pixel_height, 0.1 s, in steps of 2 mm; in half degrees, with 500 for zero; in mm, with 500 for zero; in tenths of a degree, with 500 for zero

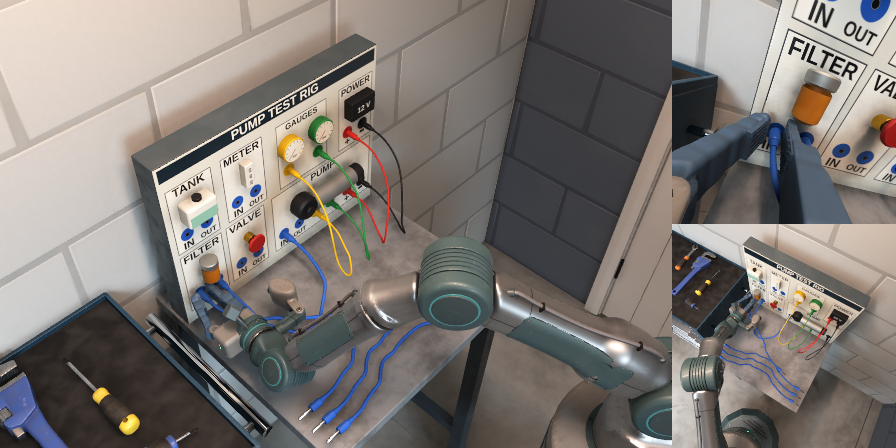R -250 1093 892, -66 8 75, 75 -6 66, 19. Base. Camera 2057, 0 71 70, 100 0 0

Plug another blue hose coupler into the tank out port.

R216296485499501500500 B500500500
